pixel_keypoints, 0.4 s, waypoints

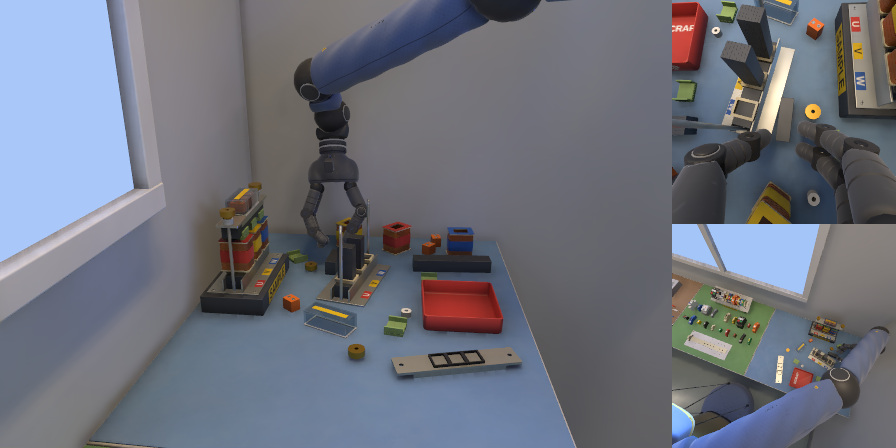R -2 24 1148, 3 100 -6, -98 3 18, 32, tips 0 -28 177, 15 26 178, -15 26 178. Base. Camera 1322, -1 -94 -34

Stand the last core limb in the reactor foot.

R497438504511520501484521506t500500500i500500500m500500500 B500500500
